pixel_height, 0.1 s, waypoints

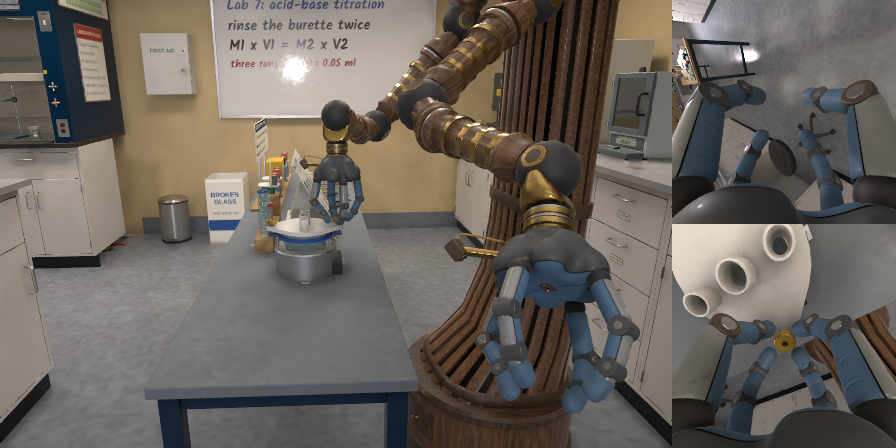R 0 361 1307, 0 100 0, 96 0 28, 37, tips 0 -28 178, 28 0 179, 0 28 178, -28 0 178. L 221 304 431, -22 67 -71, -62 46 64, 70, tips 0 45 179, 45 0 179, 0 -45 179, -45 0 179. Base. Camera 522, 0 28 96, 100 1 0

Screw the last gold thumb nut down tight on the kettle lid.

R337215161499471499499t500501500i500500500m500500500r499500500 L548383218500500500501t500500500i501500500m500500500r500500500 B500500500
